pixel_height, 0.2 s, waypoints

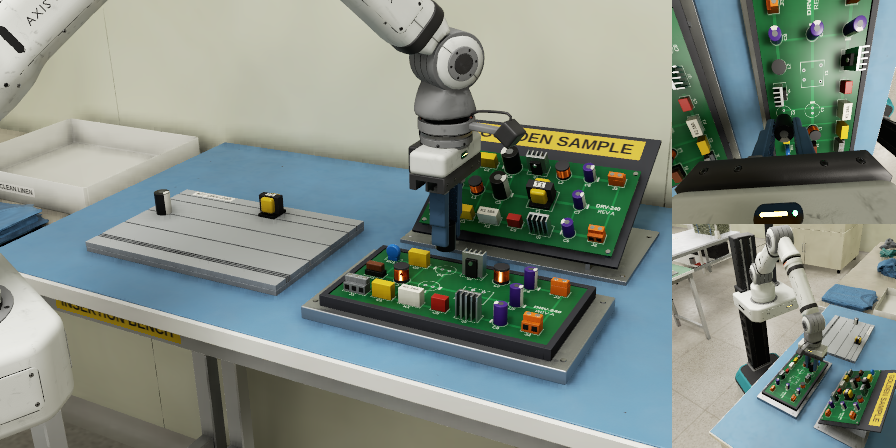R 117 467 1068, -1 100 0, -52 0 -85, 24. Base. Camera 553, -2 39 92, 100 5 0

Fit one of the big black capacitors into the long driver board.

R445239074500500500477 B500500500
